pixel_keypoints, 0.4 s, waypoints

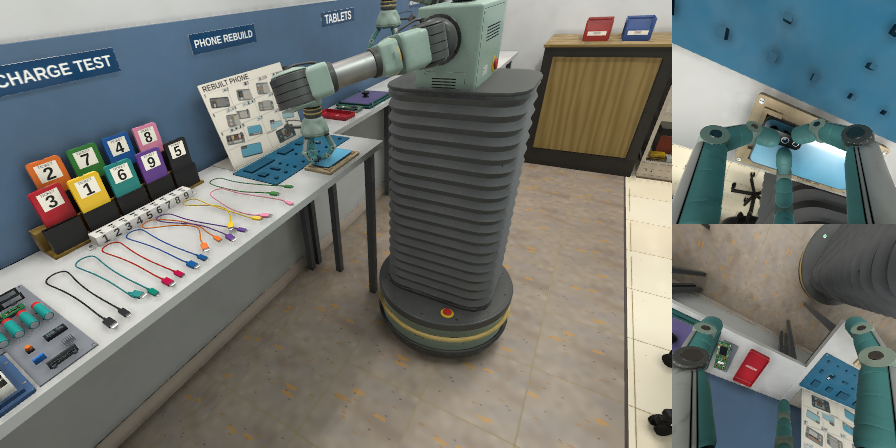R 211 -687 1456, 8 84 54, -54 49 -68, 142, tips 0 -82 147, 71 41 147, -71 41 147. L -62 -223 1251, 8 84 54, -37 -48 80, 17, tips 0 18 133, 12 -7 130, -16 -9 133. Base. Camera 1310, -8 -84 -54

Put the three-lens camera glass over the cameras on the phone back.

R551193500t500500500i500500500m500500500 L477355504480404501483408507t500497498i500500500m503504498 B500500500
